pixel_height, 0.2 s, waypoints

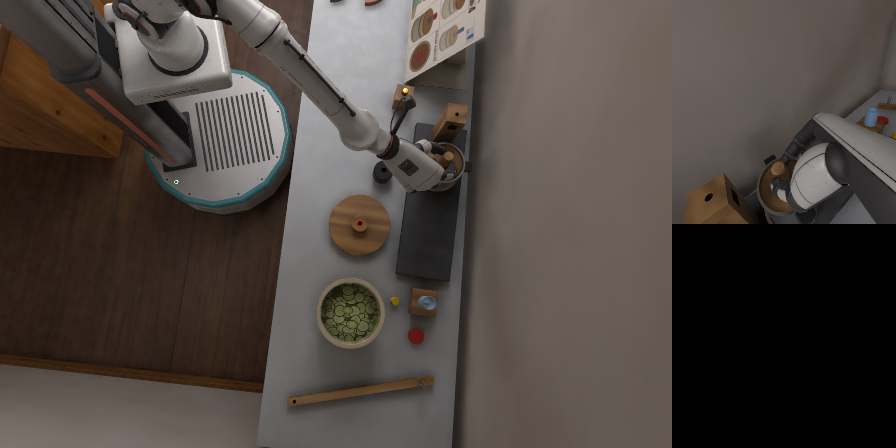R 298 1059 348, 61 70 37, 52 0 -85, 9, tips 22 45 176, 22 88 177, 10 64 89, -14 61 79, -31 59 72. Base. Camera 1209, 1 99 16, 100 -1 0

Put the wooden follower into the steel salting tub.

R444159146500500500491t502517495i502484495m500500500r500500500l501500501
